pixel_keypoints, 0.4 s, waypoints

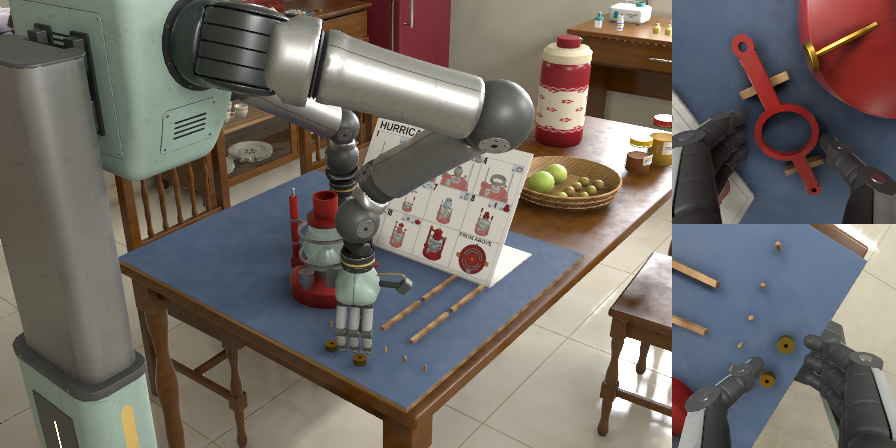R 42 203 1365, 3 90 44, -20 44 -88, 44, tips 0 -31 145, 23 30 147, 0 30 147, -23 29 146. L 19 59 1760, 3 90 44, -93 18 -31, 80, tips 0 49 145, 23 -48 147, 0 -49 147, -23 -48 147. Base. Camera 863, -3 -90 -44

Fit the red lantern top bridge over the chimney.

R521579500525648501519681498t500500500i500501500m500501500r500500500 L506467500489542500525531499t500495500i500505500m500504500r500505500 B500500500
